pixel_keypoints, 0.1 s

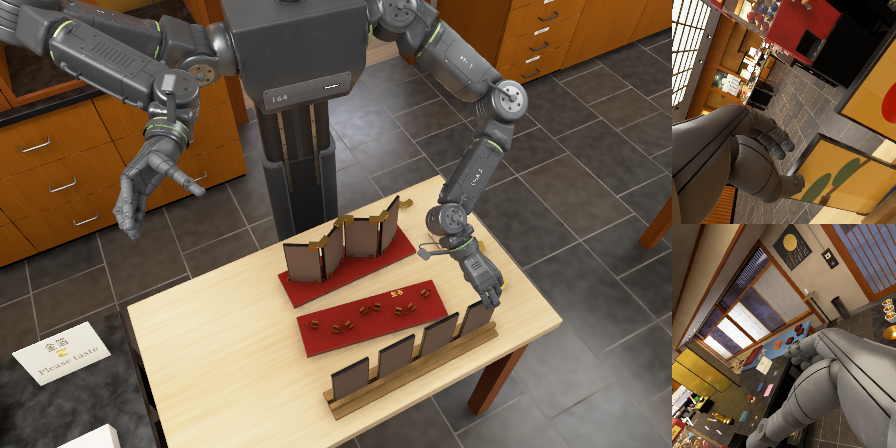R -228 -21 702, 55 73 -41, -84 49 -25, 81, tips 13 -10 103, 18 89 104, 3 90 105, -11 90 102, -24 88 86. L 328 162 1161, 41 62 67, -35 -57 74, 24, tips 13 -21 104, 20 -58 105, 5 -57 105, -8 -34 55, -18 -33 50. Base. Camera 2011, -4 -59 -80

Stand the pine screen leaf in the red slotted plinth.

R294385500362448500293502500 L632569513641605510650622514t500499500i500500500m500501500r500500500l500500500 B500500500
